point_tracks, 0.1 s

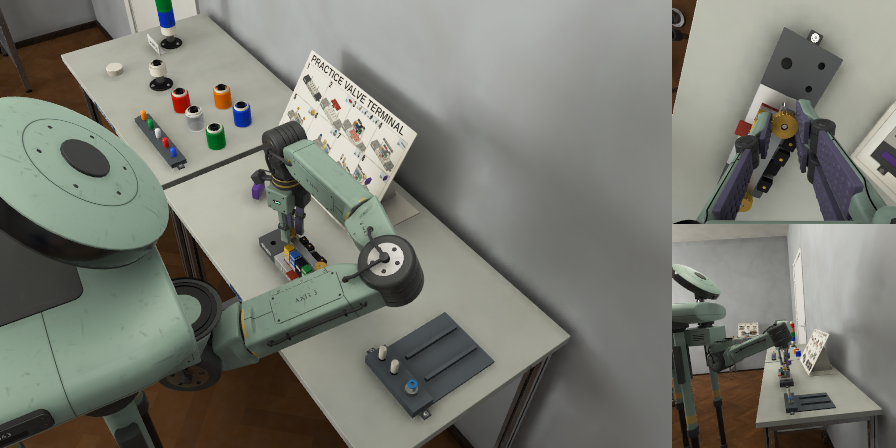R -101 14 1412, -1 70 71, 49 -62 61, 23. Base. Camera 1115, 1 -70 -71
0: (286.8, 189.1, 1.326)
1: (283.9, 235.3, 1.398)
2: (294.2, 223.2, 1.425)
base: (0.000, 0.000, 0.000)

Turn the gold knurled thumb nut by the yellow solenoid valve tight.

0: (287.3, 189.2, 1.326)
1: (285.4, 231.1, 1.407)
2: (293.6, 228.0, 1.414)
